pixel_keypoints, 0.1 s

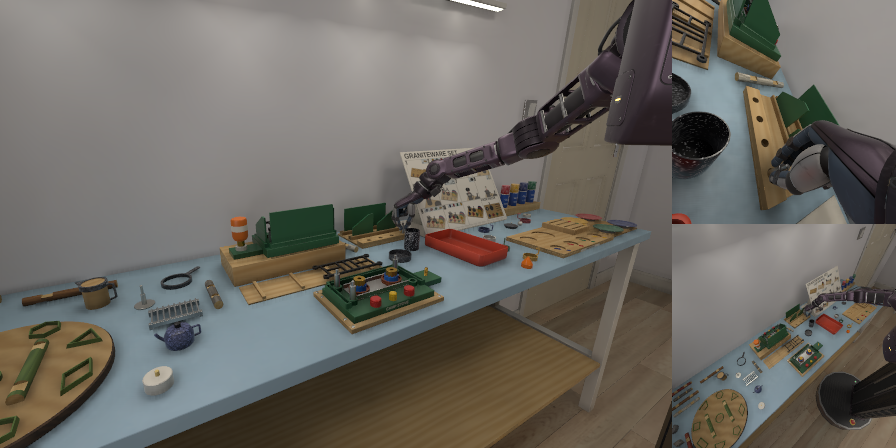R 217 7 1047, 1 95 30, -96 -7 26, 4, tips 13 31 105, 20 46 106, 5 49 106, -8 34 51, -17 33 46. Base. Camera 355, -1 -96 -29

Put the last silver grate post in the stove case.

R568446499569501501564500498t500508497i500497499m500496498r500501499l500500499 B500500500
